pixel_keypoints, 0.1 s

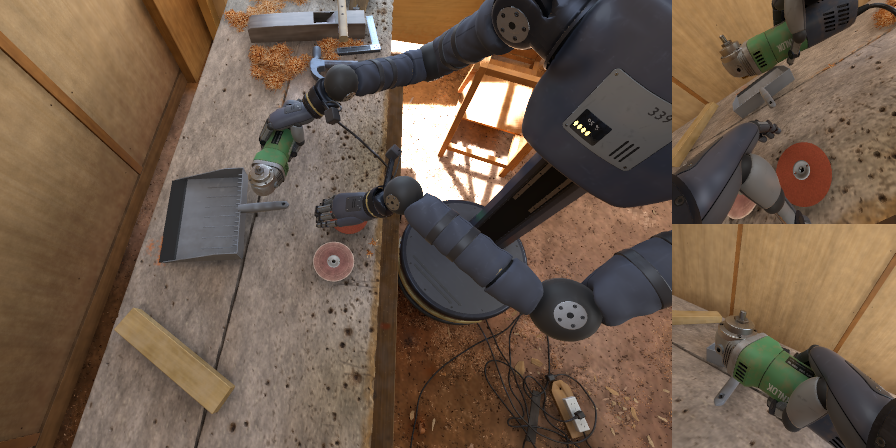R -138 -170 786, -25 68 69, -96 -13 -23, 27, tips 22 26 122, 17 74 124, 4 62 123, -12 65 121, -29 69 109. L 30 -27 804, 3 25 97, 100 8 -5, 96, tips 15 21 118, 21 -115 119, 4 -116 119, -13 -116 116, -28 -114 96. Camera 793, -1 -38 -92

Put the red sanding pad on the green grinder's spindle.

R450324491451395491437392494t496546477i503467489m500491495r500500500l501500500 L513455520536481518490476517t500500500i500500500m500500500l500500500
